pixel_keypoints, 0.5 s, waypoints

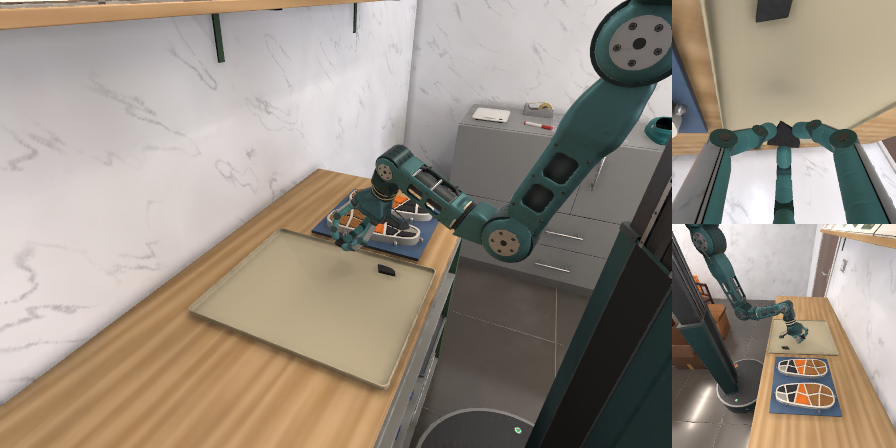R 19 39 975, -60 72 35, -47 3 -88, 23, tips 0 -19 152, 18 10 152, -17 10 152. Base. Camera 622, 1 -86 -51

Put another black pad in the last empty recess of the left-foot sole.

R556470497521510503513500528t500506498i491495496m508495497 B500500500
